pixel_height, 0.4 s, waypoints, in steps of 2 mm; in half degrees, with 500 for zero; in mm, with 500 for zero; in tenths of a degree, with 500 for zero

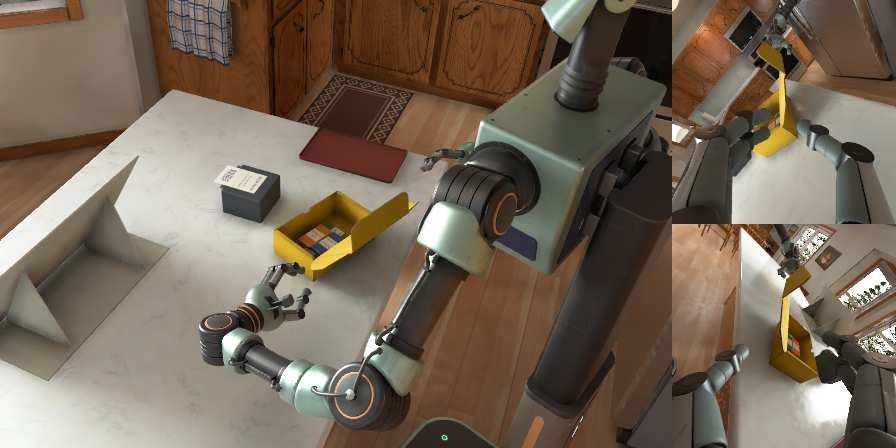R 290 995 1247, -77 22 -60, -54 -73 42, 81, tips 0 -49 146, 12 50 147, -12 49 147. L -28 996 914, 56 23 79, 44 73 -52, 29, tips 0 23 145, 12 -22 147, -12 -23 146. Base. Camera 2073, 3 67 74, 100 -4 0

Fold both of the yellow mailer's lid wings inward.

R426192534501500501476t500508500i500483500m500482500 L310274534501500500491t500497500i500504500m500504500 B500500500
